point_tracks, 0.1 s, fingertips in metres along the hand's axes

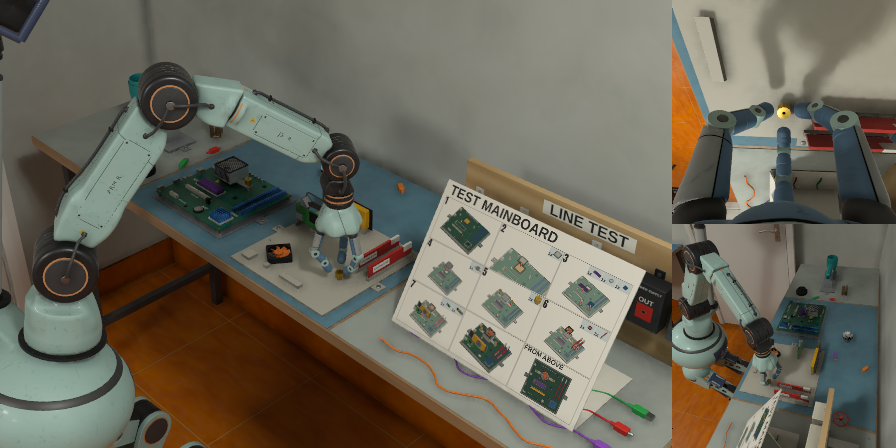R 6 83 1927, 1 84 54, 95 -17 25, 28, tips 0 -22 147, 19 11 146, -19 11 146. Base. Camera 1148, 0 -84 -54
0: (337.7, 213.7, 1.862)
1: (326.9, 264.9, 1.921)
2: (349.1, 260.8, 1.933)
3 thumb: (0.000, -0.022, 0.147)
4 index: (0.019, 0.011, 0.146)
5 middle: (-0.019, 0.011, 0.146)
base: (0.000, 0.000, 0.000)

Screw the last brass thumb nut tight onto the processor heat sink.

0: (337.7, 220.5, 1.871)
1: (327.4, 271.8, 1.928)
2: (348.7, 266.4, 1.943)
5 middle: (-0.019, 0.010, 0.147)
